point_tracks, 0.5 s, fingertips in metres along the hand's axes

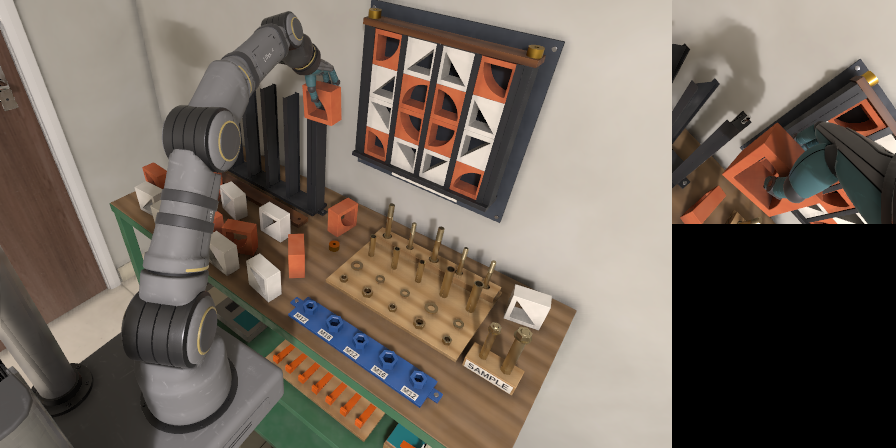R -29 -284 1003, 9 72 69, 61 -59 53, 21, tips 13 22 104, 18 53 105, 4 60 105. Base. Camera 1599, 4 -78 -63
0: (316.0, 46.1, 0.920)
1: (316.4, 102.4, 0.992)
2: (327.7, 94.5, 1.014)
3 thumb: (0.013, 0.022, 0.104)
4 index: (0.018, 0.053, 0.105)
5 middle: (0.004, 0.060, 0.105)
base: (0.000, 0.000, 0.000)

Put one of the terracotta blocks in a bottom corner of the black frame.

0: (315.8, 45.7, 0.920)
1: (318.3, 100.7, 0.996)
2: (325.7, 95.5, 1.011)
3 thumb: (0.014, 0.031, 0.103)
4 index: (0.017, 0.048, 0.104)
5 middle: (0.004, 0.057, 0.104)
base: (0.029, 0.139, -0.023)
